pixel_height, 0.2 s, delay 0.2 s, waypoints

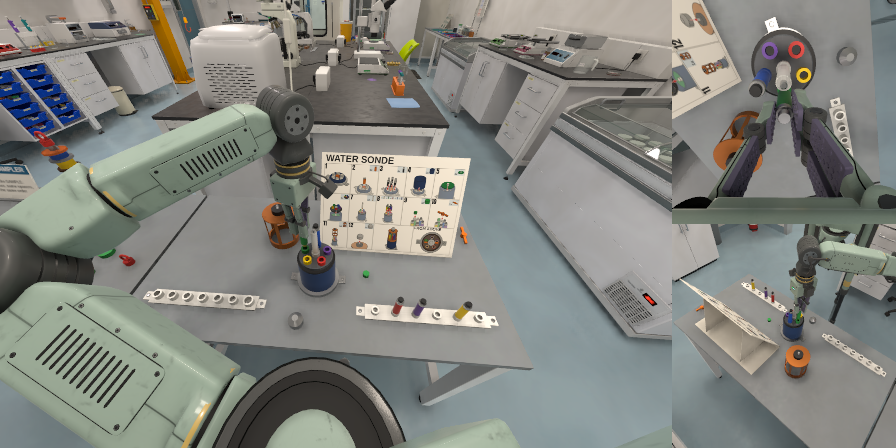R -79 370 364, 0 100 0, -41 0 -91, 16. Base. Camera 580, 0 71 71, 100 0 0

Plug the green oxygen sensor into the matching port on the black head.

R301226204500500500484 B500499500
